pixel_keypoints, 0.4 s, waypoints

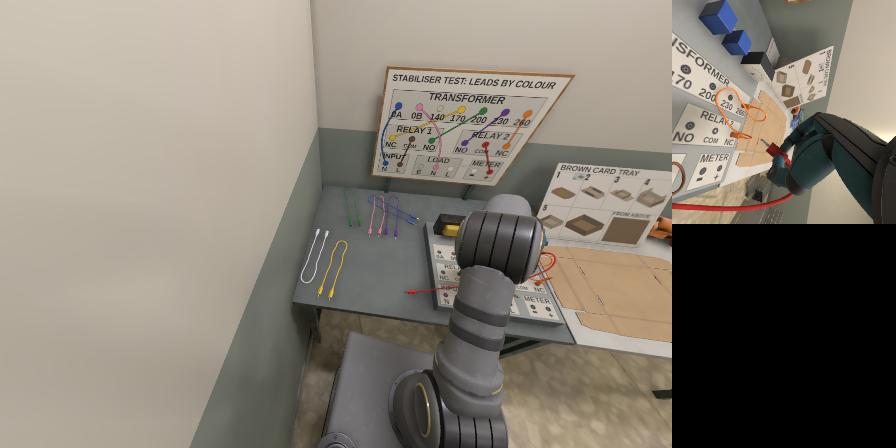R 577 86 638, 44 87 22, 77 -49 42, 2, tips 16 28 91, 15 47 92, 6 38 53. Base. Camera 765, 0 -64 -77

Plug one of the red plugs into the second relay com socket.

R683520639699572603701569596t501513494i503488492m500500500 B500500500
